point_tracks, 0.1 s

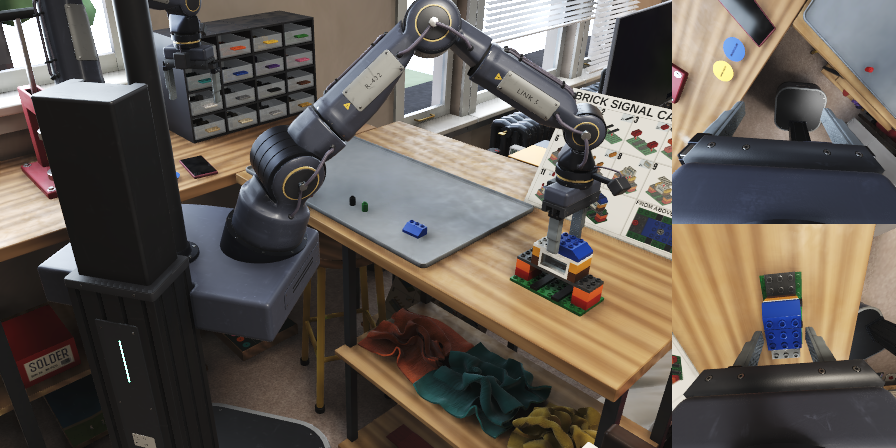R 430 31 1144, 3 88 47, -79 31 -53, 60. L -348 -315 1496, 2 88 48, 96 12 -27, 110. Base. Camera 700, -3 -88 -48
0: (573.1, 181.1, 1.088)
1: (575.5, 232.6, 1.166)
2: (550.5, 246.5, 1.123)
10: (186.8, 45.4, 1.439)
11: (217.6, 96.7, 1.479)
12: (170.4, 93.4, 1.514)
base: (0.000, 0.000, 0.000)

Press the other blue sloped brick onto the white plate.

0: (572.0, 179.8, 1.088)
1: (574.5, 231.4, 1.166)
2: (549.5, 245.2, 1.123)
10: (186.8, 45.5, 1.439)
11: (217.6, 96.7, 1.479)
12: (170.4, 93.5, 1.514)
